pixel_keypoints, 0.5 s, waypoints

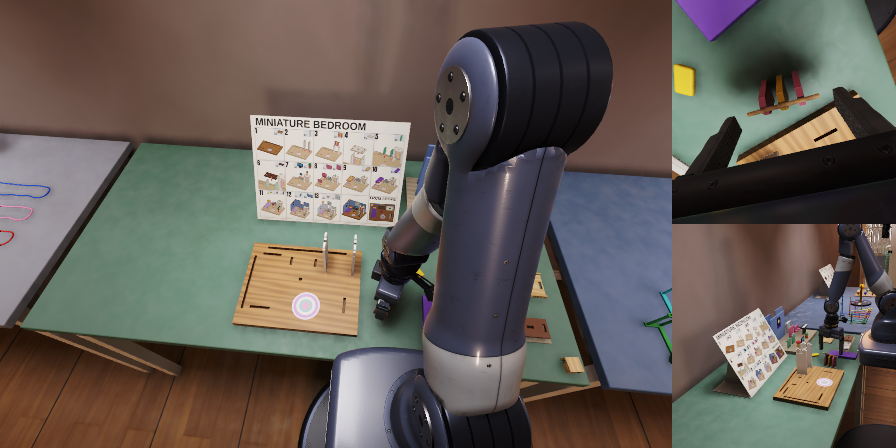R 120 163 737, -1 57 82, -40 75 -52, 100. Base. Head 5 55. Camera 787, 0 -57 -82

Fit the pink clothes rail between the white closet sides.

R557574530557575525541641527 B500500500
